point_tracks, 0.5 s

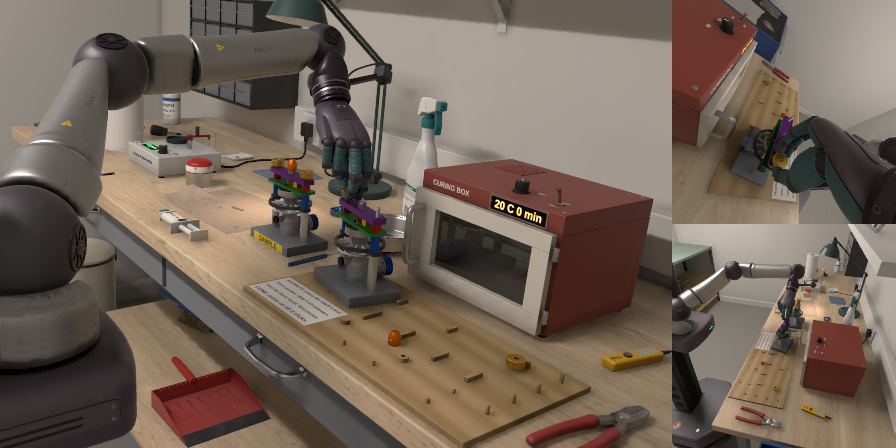R 21 -56 1127, -6 95 30, 37 30 -88, 19, tips 14 29 125, 24 63 126, 6 63 125, -10 43 56, -22 42 51. Base. Camera 456, 7 -95 -31
0: (353.4, 112.0, 1.091)
1: (343.4, 184.7, 1.144)
2: (353.0, 191.1, 1.110)
3: (0.014, 0.029, 0.125)
4: (0.024, 0.063, 0.126)
5: (0.006, 0.063, 0.125)
6: (-0.010, 0.043, 0.056)
7: (-0.022, 0.042, 0.051)
base: (0.000, 0.000, 0.000)

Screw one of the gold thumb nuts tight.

0: (354.3, 112.0, 1.090)
1: (342.7, 183.8, 1.148)
2: (354.7, 192.0, 1.105)
3: (0.014, 0.024, 0.125)
4: (0.024, 0.068, 0.126)
5: (0.006, 0.068, 0.125)
6: (-0.010, 0.041, 0.058)
7: (-0.021, 0.041, 0.054)
